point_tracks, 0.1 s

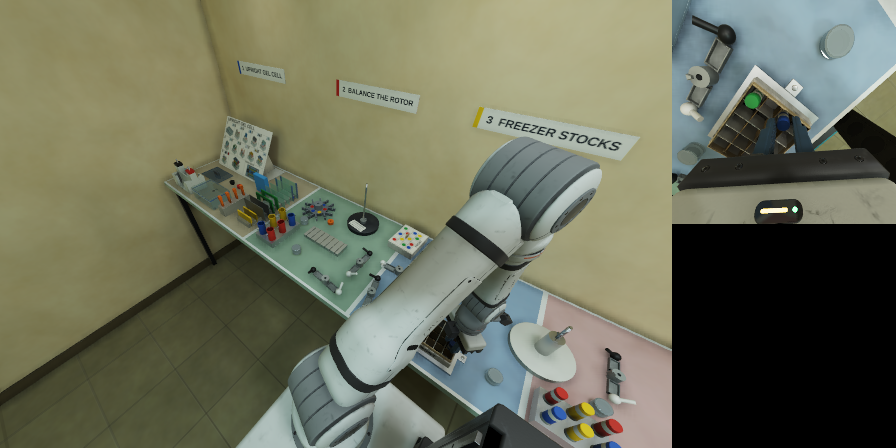R 335 345 720, 0 74 67, 11 66 -74, 23. Base. Camera 1580, 0 -74 -67
0: (466.2, 322.9, 0.640)
1: (448.1, 335.3, 0.736)
2: (454.9, 350.6, 0.704)
base: (0.000, 0.000, 0.000)

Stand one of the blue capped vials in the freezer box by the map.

0: (466.1, 322.9, 0.640)
1: (447.8, 334.7, 0.737)
2: (455.2, 351.3, 0.703)
